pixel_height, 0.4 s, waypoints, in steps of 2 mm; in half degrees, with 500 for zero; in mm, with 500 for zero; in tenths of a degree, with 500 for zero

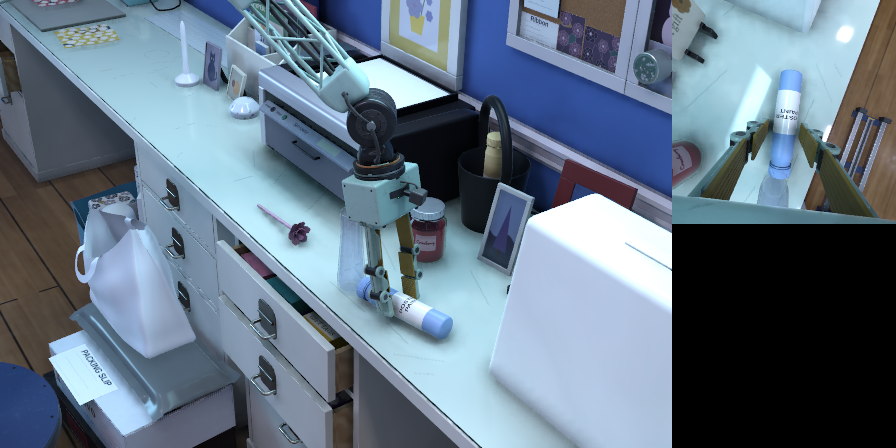R 107 971 1383, 15 98 -14, -68 0 -73, 62. Base. Camera 1763, 0 51 86, 100 1 0

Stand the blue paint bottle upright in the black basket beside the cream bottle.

R396297392500500499500
